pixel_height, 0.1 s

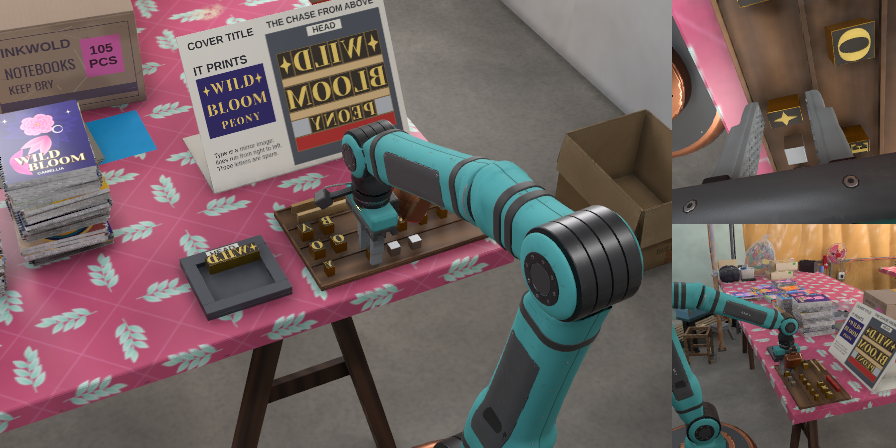R 52 1345 1444, 0 100 1, -41 -1 91, 35. Camera 1378, 0 66 75, 100 1 0

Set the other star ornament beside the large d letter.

R369249032500500500487
